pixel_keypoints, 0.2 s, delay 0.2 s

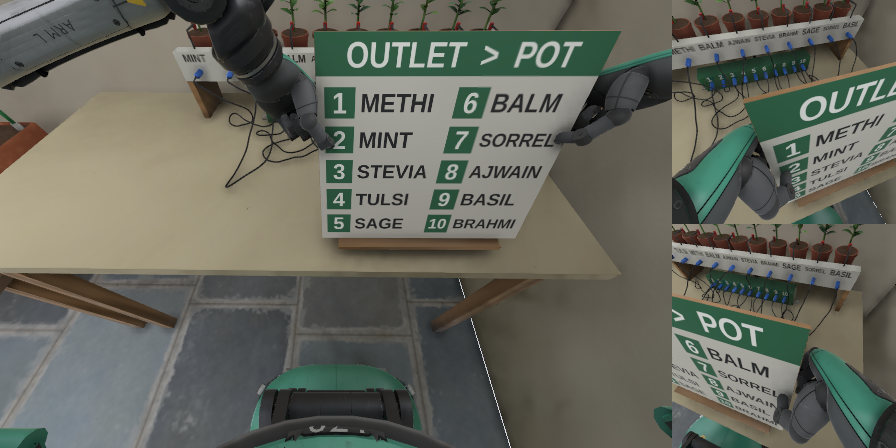R 318 -121 345, -52 72 47, 0 -55 83, 0, tips 17 34 108, 20 50 108, 6 45 63, -10 43 56, -22 42 51. L -6 -117 353, 49 74 46, -1 53 -85, 1, tips 17 -33 108, 20 -49 108, 6 -48 67, -10 -42 56, -22 -42 51. Base. Head 0 43. Camera 410, 0 -57 -82

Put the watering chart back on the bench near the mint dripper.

R801250493715379495705374495t503517487i505479482m500499501r500499500l500500500 L450260494496386501496382491t503482486i505521481m500502499r500500500l500500500 B500533500
